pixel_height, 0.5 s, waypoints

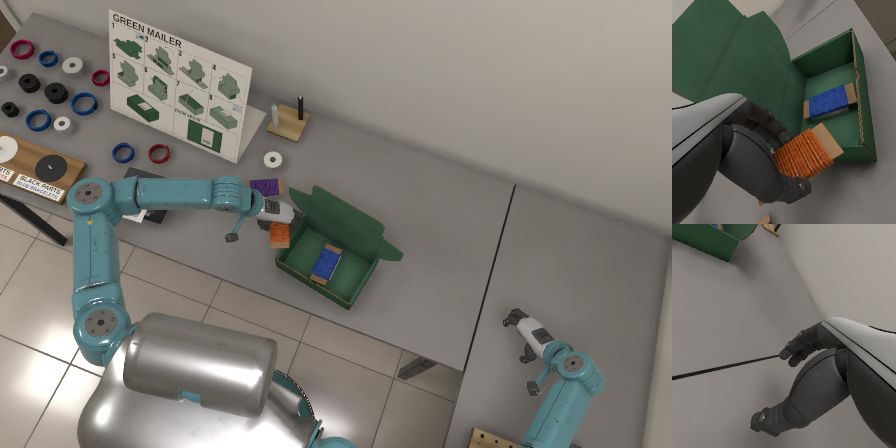R 496 1244 198, 0 100 0, -28 0 96, 72, tips 15 3 125, 21 90 126, 4 91 125. L -73 1259 480, 1 100 3, -100 1 -10, 47, tips 15 -14 124, 21 -75 125, 4 -76 125. Base. Camera 1381, 5 93 36, 100 -5 0

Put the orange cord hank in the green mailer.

R515339136500500500501t500500500i500500500m500500500 L313244121506543498485t502483498i499511498m499507498
